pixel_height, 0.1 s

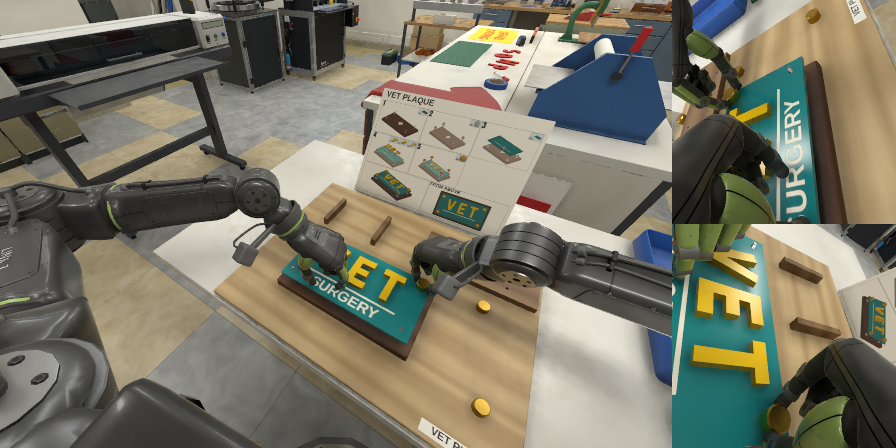R 172 458 303, 0 100 1, -45 -1 89, 9, tips 14 30 124, 16 63 126, 7 45 75, -10 41 67, -22 40 61. L -21 459 305, 0 100 1, -98 0 22, 22, tips 15 -21 125, 14 -74 125, 6 -43 74, -10 -40 66, -21 -39 59. Base. Camera 531, 0 70 71, 100 0 0

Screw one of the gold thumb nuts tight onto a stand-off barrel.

R423282073500500500491t503498500i499502500m500500500r500500500l500500500 L323286057499500501502t500501501i501499501m500500500r500500500l500500500 B500500500
